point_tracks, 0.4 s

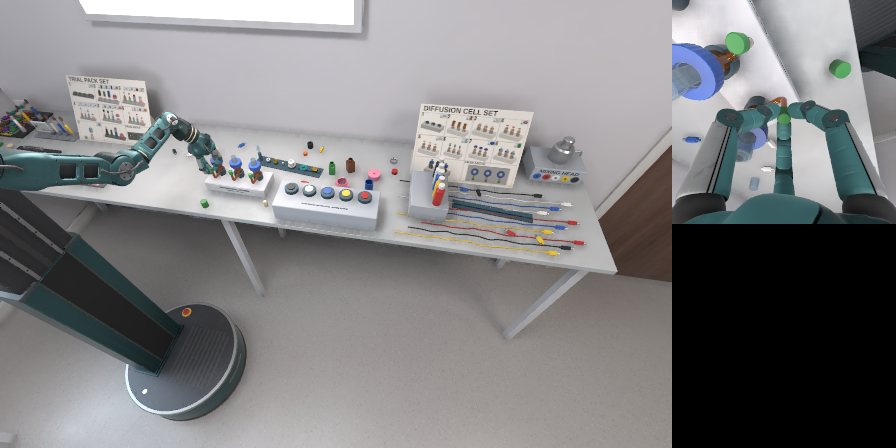R -506 -224 1302, 3 62 79, -94 28 -19, 11, tips 0 -14 152, 12 7 152, -11 7 152. Base. Camera 986, -3 -62 -79
0: (199.2, 143.5, 1.207)
1: (213.8, 166.6, 1.305)
2: (206.1, 168.5, 1.299)
3: (0.000, -0.014, 0.152)
4: (0.012, 0.007, 0.152)
5: (-0.011, 0.007, 0.152)
base: (0.000, 0.000, 0.000)

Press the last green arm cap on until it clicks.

0: (198.8, 142.6, 1.205)
1: (212.2, 166.2, 1.301)
2: (207.1, 167.4, 1.297)
3: (0.000, -0.006, 0.148)
4: (0.001, 0.000, 0.146)
5: (-0.001, 0.000, 0.146)
